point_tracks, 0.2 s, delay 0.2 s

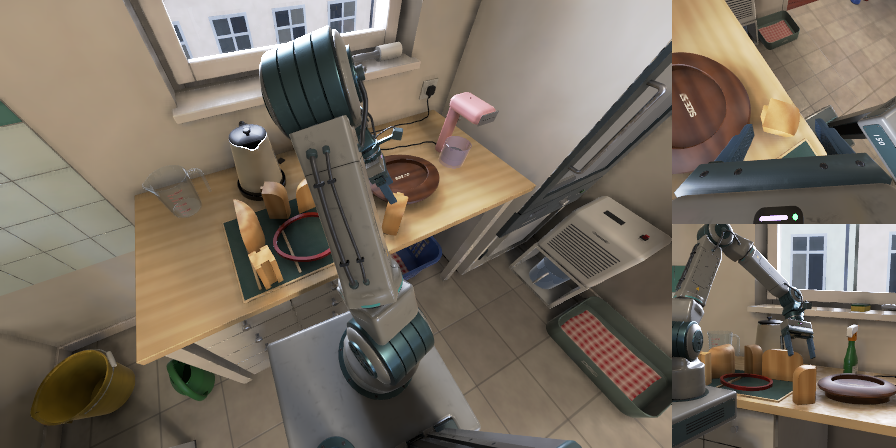R 157 -100 740, 54 65 53, -6 66 -75, 88. Base. Head -22 53. Camera 696, 0 -60 -80
0: (369.7, 155.8, 0.676)
1: (387.3, 178.8, 0.780)
2: (391.2, 199.5, 0.699)
base: (0.000, 0.000, 0.000)
head: (-0.384, 0.924)

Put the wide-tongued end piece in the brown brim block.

0: (385.4, 155.1, 0.658)
1: (383.3, 182.1, 0.778)
2: (405.3, 198.5, 0.699)
